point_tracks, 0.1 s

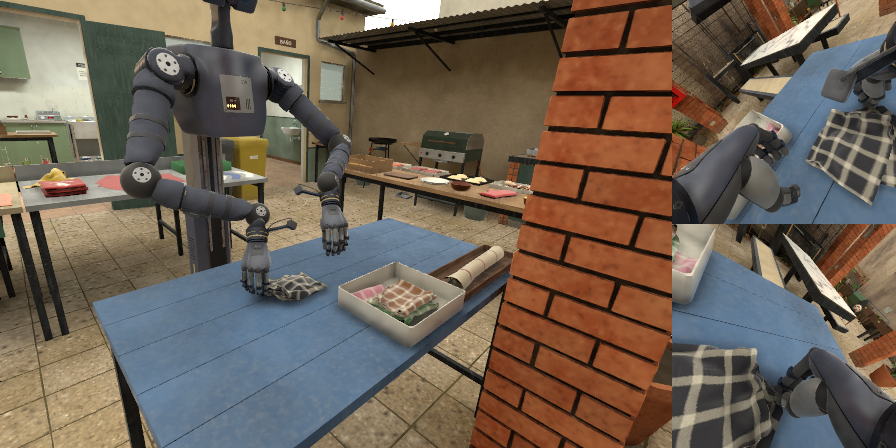R -208 190 966, -4 96 28, 18 29 -94, 0, tips 15 41 125, 21 51 126, 6 49 126, -13 47 121, -28 49 109. L -27 77 1063, -7 97 23, -27 -24 93, 44, tips 15 -17 124, 21 -76 125, 4 -76 125, -13 -77 122, -28 -79 109. Base. Camera 529, 4 -95 -32
0: (261.2, 250.2, 0.932)
1: (262.2, 288.0, 0.975)
2: (262.0, 291.3, 0.956)
3: (0.015, 0.041, 0.125)
4: (0.021, 0.051, 0.126)
5: (0.006, 0.049, 0.126)
6: (-0.013, 0.047, 0.121)
7: (-0.028, 0.049, 0.109)
10: (329.1, 210.1, 1.036)
11: (324.1, 244.6, 1.093)
12: (329.1, 250.8, 1.033)
13: (0.015, -0.017, 0.124)
14: (0.021, -0.076, 0.125)
15: (0.004, -0.076, 0.125)
16: (-0.013, -0.077, 0.122)
17: (-0.028, -0.079, 0.109)
base: (0.000, 0.000, 0.000)

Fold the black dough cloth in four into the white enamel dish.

0: (256.8, 246.7, 0.914)
1: (258.0, 285.5, 0.956)
2: (258.1, 288.8, 0.937)
3: (0.021, 0.081, 0.101)
4: (0.019, 0.027, 0.114)
5: (0.005, 0.036, 0.119)
15: (0.004, -0.077, 0.125)
